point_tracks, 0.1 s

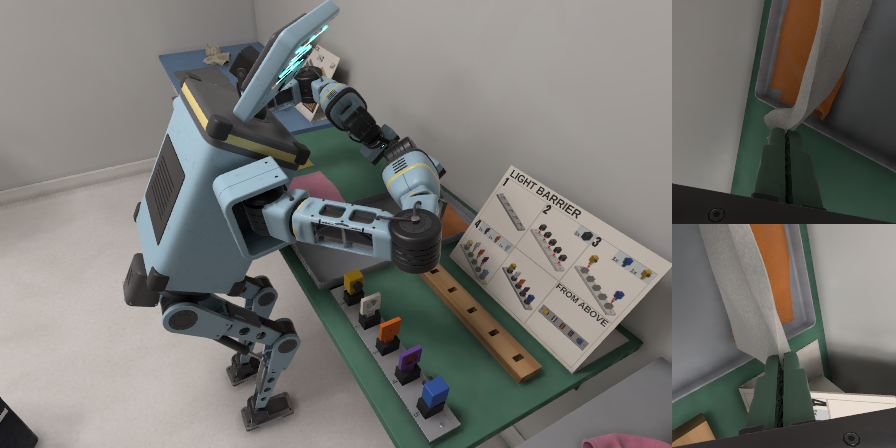R 283 -77 1175, 57 44 69, 69 -71 -12, 2. L 186 -195 1322, 58 42 70, -68 72 12, 2. Base. Camera 830, 0 -78 -62
0: (417.8, 173.0, 1.091)
1: (433.5, 198.3, 1.176)
2: (439.3, 192.6, 1.173)
10: (374.8, 139.5, 1.238)
11: (391.8, 163.4, 1.323)
12: (396.6, 158.3, 1.321)
base: (0.000, 0.000, 0.000)

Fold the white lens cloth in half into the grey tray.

0: (416.7, 178.5, 1.102)
1: (432.2, 203.4, 1.186)
2: (437.3, 198.3, 1.184)
10: (374.8, 144.7, 1.247)
11: (391.2, 168.3, 1.333)
12: (395.8, 163.5, 1.331)
